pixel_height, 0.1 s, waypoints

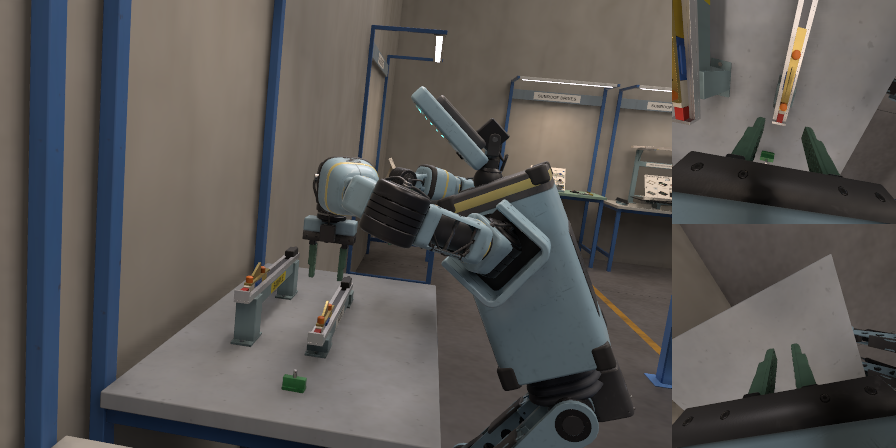R 229 351 1918, 0 100 1, 93 1 -37, 21. L 9 318 1277, 0 100 0, 99 0 -15, 52. Base. Camera 501, 2 16 99, 100 -10 0

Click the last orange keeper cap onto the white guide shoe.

done
